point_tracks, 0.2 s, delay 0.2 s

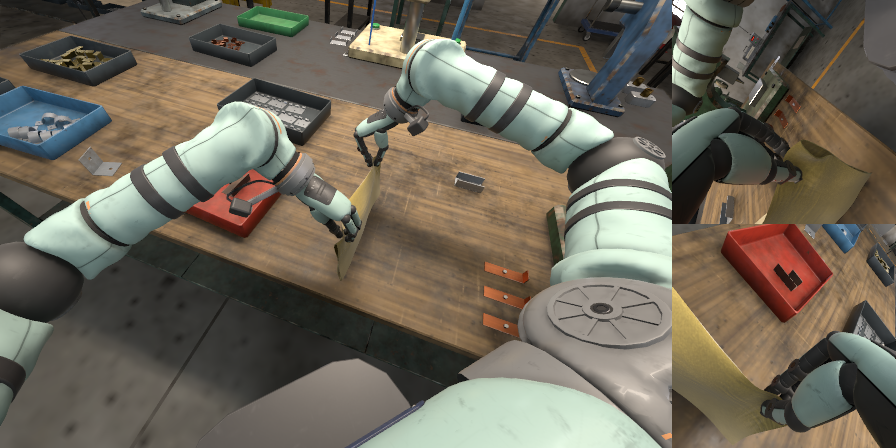R 74 -135 557, 12 65 75, -92 -22 33, 0, tips 13 28 104, 18 40 105, 3 38 105. L 6 16 442, 17 55 82, -92 -20 33, 1, tips 12 -38 105, 17 -56 104, 3 -47 107. Camera 495, 5 -59 -81
0: (368.6, 104.3, 0.466)
1: (374.3, 160.6, 0.553)
2: (365.3, 159.3, 0.560)
3: (0.013, 0.028, 0.104)
4: (0.018, 0.040, 0.105)
5: (0.003, 0.038, 0.105)
10: (323.9, 184.9, 0.344)
11: (332.9, 231.0, 0.445)
12: (344.2, 233.7, 0.438)
13: (0.012, -0.038, 0.105)
14: (0.017, -0.056, 0.104)
15: (0.003, -0.047, 0.107)

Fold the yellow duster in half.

0: (330.2, 112.8, 0.508)
1: (345.0, 163.8, 0.592)
2: (337.0, 163.2, 0.599)
3: (0.013, 0.034, 0.103)
4: (0.017, 0.036, 0.104)
5: (0.004, 0.037, 0.104)
10: (278.1, 186.7, 0.386)
11: (300.6, 229.8, 0.485)
12: (309.9, 231.5, 0.477)
13: (0.013, -0.045, 0.102)
14: (0.017, -0.054, 0.104)
15: (0.003, -0.041, 0.104)
